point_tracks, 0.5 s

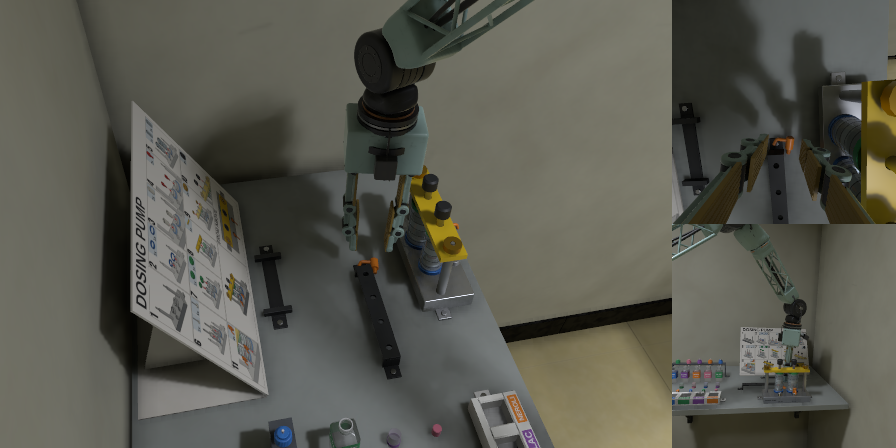R 62 19 1097, -6 73 68, 100 3 5, 49. Base. Camera 885, 4 -68 -73
0: (377.6, 180.1, 1.016)
1: (350.7, 233.5, 1.095)
2: (390.3, 234.7, 1.099)
base: (0.000, 0.000, 0.000)

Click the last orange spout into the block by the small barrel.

0: (376.5, 188.8, 1.028)
1: (349.3, 240.7, 1.108)
2: (388.4, 241.9, 1.112)
